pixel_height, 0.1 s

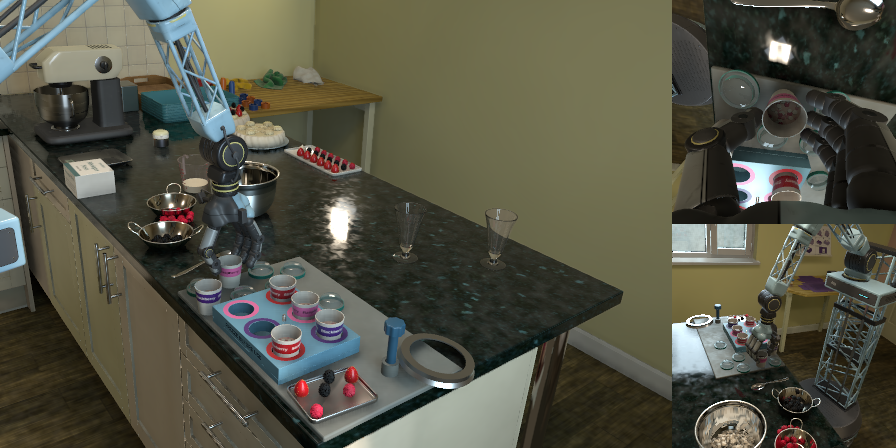R -215 705 1345, 3 100 2, 68 -4 73, 55, tips 0 -40 176, 30 37 178, 0 39 178, -30 37 178. Camera 782, 2 41 91, 100 -5 0

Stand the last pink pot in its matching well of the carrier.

R229260077500500500483t500507499i500497499m500496499r500497499
